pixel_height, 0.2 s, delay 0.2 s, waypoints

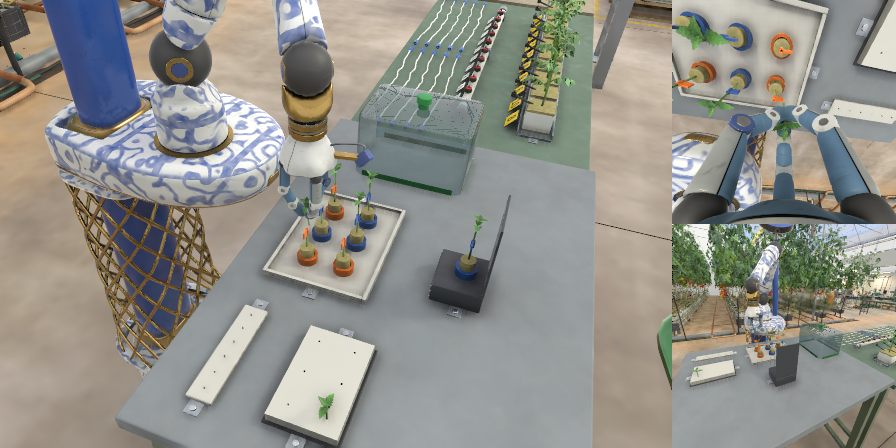R -32 577 717, 0 100 -1, -64 -1 -77, 0, tips 0 -5 147, 5 3 147, -9 5 147. Base. Camera 719, 2 65 76, 100 -3 0

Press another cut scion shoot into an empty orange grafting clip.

R306205134500520501500t500503499i496500498m507495496 B499499500
